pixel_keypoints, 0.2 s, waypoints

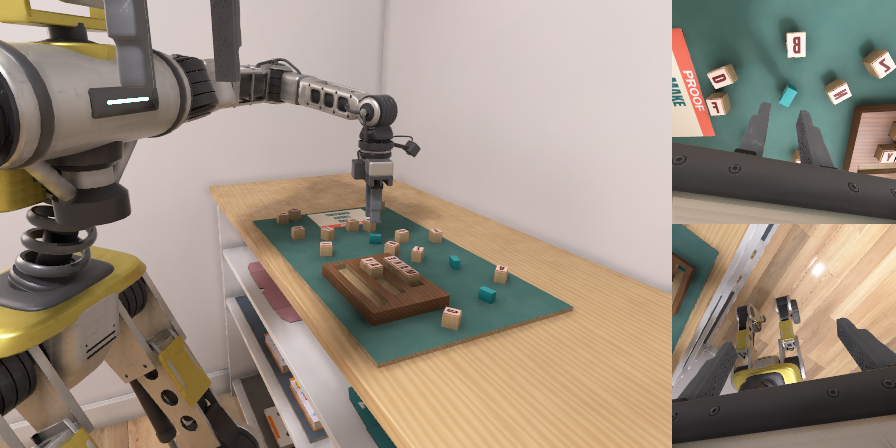R -110 -118 340, -2 94 33, -26 32 -91, 110. L 77 -21 941, -2 94 33, 15 33 -93, 30. Base. Camera 365, 2 -94 -33

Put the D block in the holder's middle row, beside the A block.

R337079500 L538393561541478564529469555
